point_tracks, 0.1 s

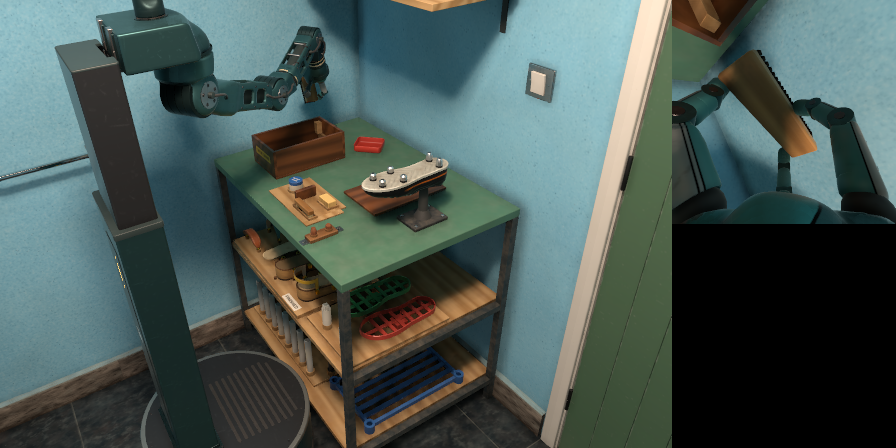R -104 -493 1980, -30 7 95, -66 -74 -15, 94, tips 0 -75 150, 18 10 153, -61 35 152. Base. Camera 913, -5 -84 -55
0: (314.0, 67.3, 1.866)
1: (315.5, 91.7, 1.988)
2: (293.5, 65.8, 1.971)
3: (0.000, -0.075, 0.150)
4: (0.018, 0.010, 0.153)
5: (-0.061, 0.035, 0.152)
base: (0.000, 0.000, 0.000)

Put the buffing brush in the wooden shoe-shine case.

0: (309.3, 68.9, 1.871)
1: (308.4, 92.9, 1.990)
2: (284.7, 75.5, 1.966)
3: (0.000, -0.071, 0.151)
4: (0.009, 0.005, 0.148)
5: (-0.057, 0.033, 0.153)
